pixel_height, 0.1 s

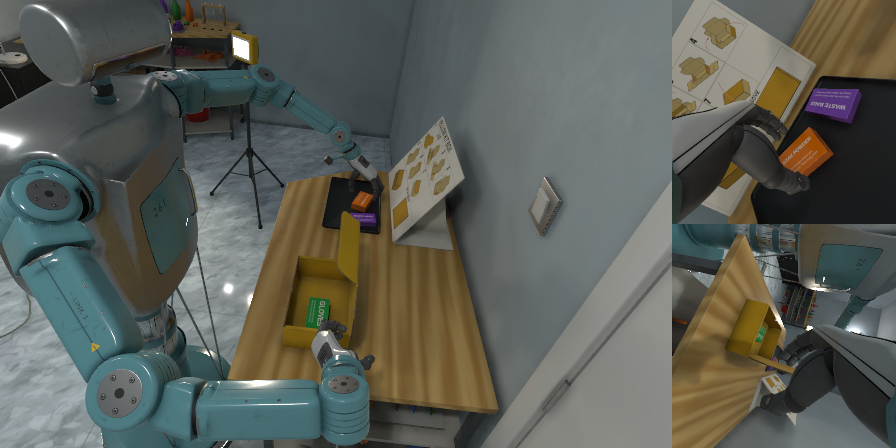R 92 642 450, 58 56 59, -72 1 70, 60, tips 15 9 124, 21 84 125, 4 84 125. L 165 764 1151, 5 99 11, -92 0 40, 69, tips 15 -4 125, 21 -88 125, 4 -88 125. Base. Camera 818, 6 62 78, 100 -9 0

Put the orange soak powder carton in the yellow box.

R352345176500500500501t500500500i500500500m500500500 L361197033500500500493t500497500i500505500m500505500 B500500500
